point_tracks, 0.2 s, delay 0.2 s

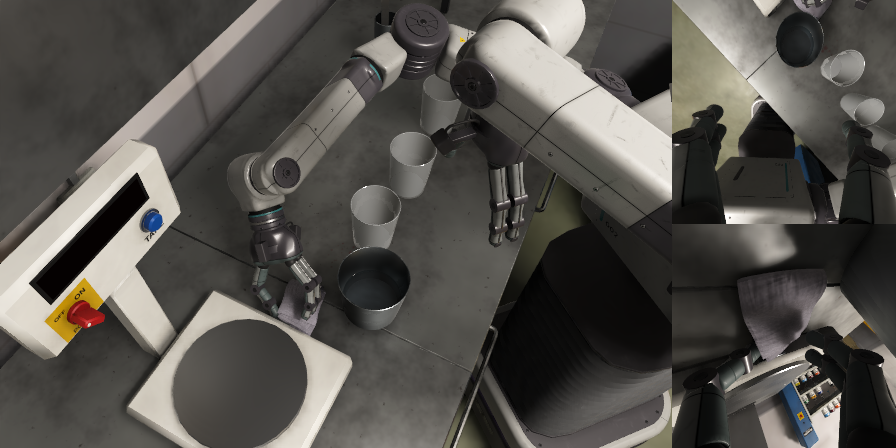R -77 146 897, 23 95 19, 90 -13 -42, 48, tips 0 -33 145, 12 32 147, -12 32 147. L 182 -46 679, 0 57 82, -34 -77 54, 126, tips 0 75 145, 12 -74 147, -12 -74 147. Camera 854, 0 -57 -82
0: (272.6, 241.8, 0.874)
1: (273.4, 309.3, 0.912)
2: (307.5, 306.8, 0.883)
3: (0.000, -0.033, 0.145)
4: (0.012, 0.032, 0.147)
5: (-0.012, 0.032, 0.147)
10: (498.3, 120.3, 0.581)
11: (449.2, 148.6, 0.719)
12: (503.5, 231.8, 0.640)
13: (0.000, 0.075, 0.145)
14: (0.012, -0.074, 0.147)
15: (-0.012, -0.074, 0.147)

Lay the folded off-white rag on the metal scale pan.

0: (268.3, 241.4, 0.877)
1: (275.1, 308.6, 0.910)
2: (302.0, 305.2, 0.889)
3: (0.000, -0.025, 0.144)
4: (0.012, 0.026, 0.145)
5: (-0.012, 0.025, 0.145)
10: (498.3, 120.2, 0.581)
11: (449.2, 148.7, 0.719)
12: (503.6, 231.8, 0.640)
